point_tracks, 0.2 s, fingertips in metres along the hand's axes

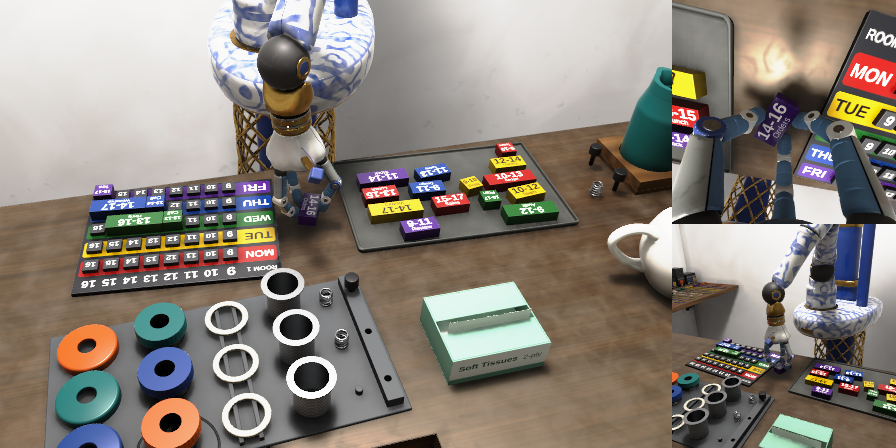R -55 -34 1047, 7 75 65, -99 -3 14, 30, tips 0 -32 147, 16 10 147, -16 10 147. Base. Camera 706, 1 -75 -66
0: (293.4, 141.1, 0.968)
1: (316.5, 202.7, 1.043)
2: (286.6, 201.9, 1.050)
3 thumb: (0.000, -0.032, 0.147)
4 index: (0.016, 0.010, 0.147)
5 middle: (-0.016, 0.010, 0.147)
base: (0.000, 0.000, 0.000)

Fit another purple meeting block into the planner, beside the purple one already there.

0: (282.9, 131.1, 0.948)
1: (302.8, 195.2, 1.023)
2: (281.5, 193.6, 1.030)
3 thumb: (0.000, -0.026, 0.146)
4 index: (0.013, 0.005, 0.145)
5 middle: (-0.014, 0.006, 0.145)
